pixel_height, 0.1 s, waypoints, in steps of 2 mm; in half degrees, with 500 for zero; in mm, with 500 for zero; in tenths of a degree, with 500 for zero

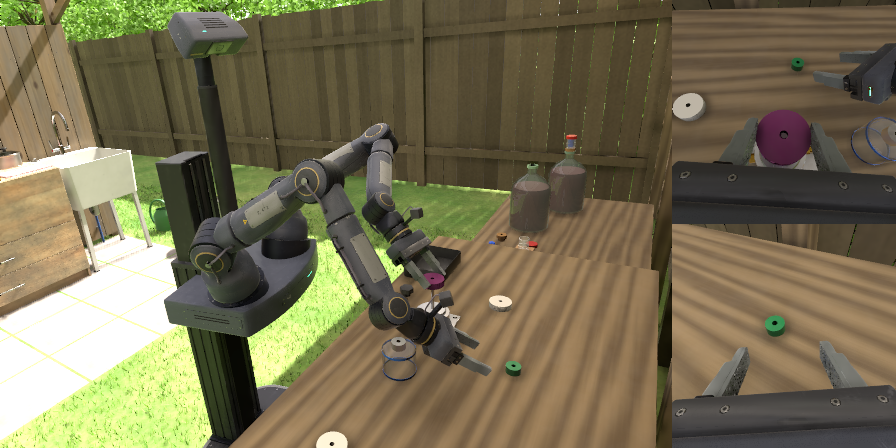R 249 649 799, 82 57 0, 0 0 -100, 77. L 192 566 998, 52 67 -53, -71 0 -70, 56. Base. Camera 1560, -3 37 93, 100 8 0

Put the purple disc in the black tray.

R456357462500496500504 L432265512500499500498 B500500500
